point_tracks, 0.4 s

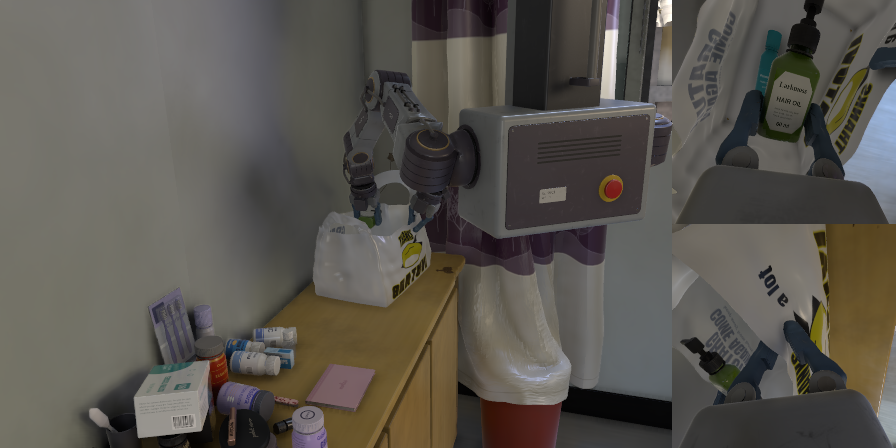R 219 6 1622, -33 82 46, 82 49 -30, 0. L 87 -14 1578, 15 77 62, 94 9 -34, 42. Base. Camera 639, -5 -96 -29
0: (430.6, 188.9, 1.567)
1: (410.2, 223.5, 1.625)
2: (416.3, 227.1, 1.619)
10: (361.8, 181.8, 1.504)
11: (378.0, 218.8, 1.568)
12: (356.1, 216.8, 1.588)
base: (0.000, 0.000, 0.000)

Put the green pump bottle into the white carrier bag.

10: (371.7, 225.4, 1.539)
11: (387.7, 258.9, 1.603)
12: (368.3, 257.5, 1.623)
